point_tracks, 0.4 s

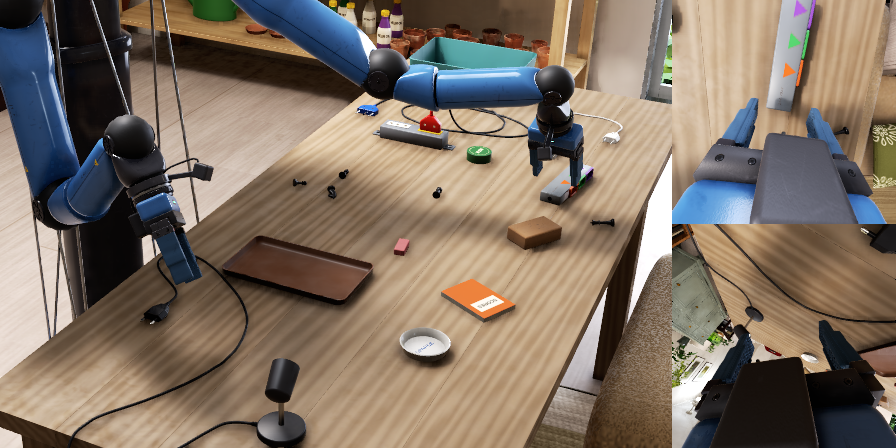R -227 75 1630, 40 92 -3, 0 3 100, 94. L 438 -102 2130, 17 68 71, 84 27 -46, 70. Base. Camera 970, 2 -88 -47
0: (154.6, 200.3, 1.634)
1: (180.3, 273.1, 1.573)
2: (190.7, 272.2, 1.687)
10: (554.2, 126.5, 2.045)
11: (577.1, 177.5, 2.109)
12: (534.6, 166.0, 2.151)
base: (0.000, 0.000, 0.000)

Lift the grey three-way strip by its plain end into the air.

0: (154.7, 200.3, 1.634)
1: (180.4, 273.1, 1.573)
2: (190.7, 272.2, 1.687)
10: (551.2, 144.3, 2.080)
11: (572.4, 193.2, 2.145)
12: (534.5, 182.8, 2.184)
